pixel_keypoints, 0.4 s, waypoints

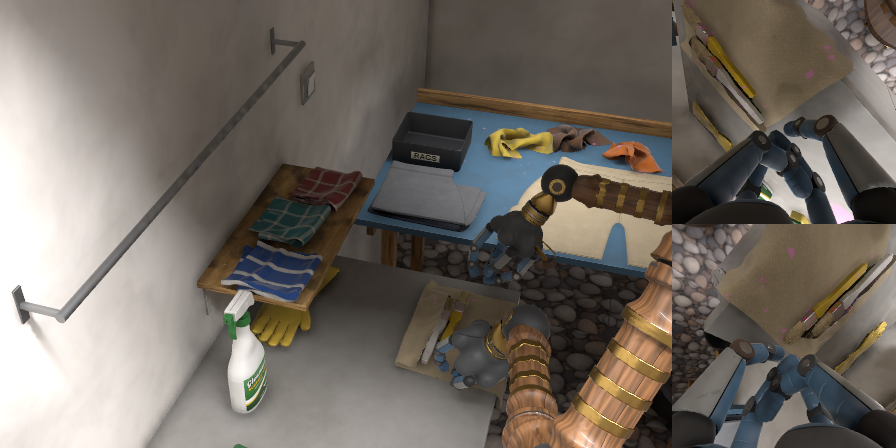R 342 119 1931, -51 74 44, -83 -56 -4, 13, tips 0 -12 175, -25 0 113, 0 20 179, 15 0 152. L 240 299 1693, -32 42 85, 84 53 6, 13, tips 0 13 175, -25 0 113, 0 -20 179, 15 0 152. Base. Camera 2206, -1 -81 -59

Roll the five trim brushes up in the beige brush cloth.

R679513497655577498641563498t500500500i499500500m500500500r502500498 L645688494625721494611708495t500500500i499500500m500500500r503500498 B500500500
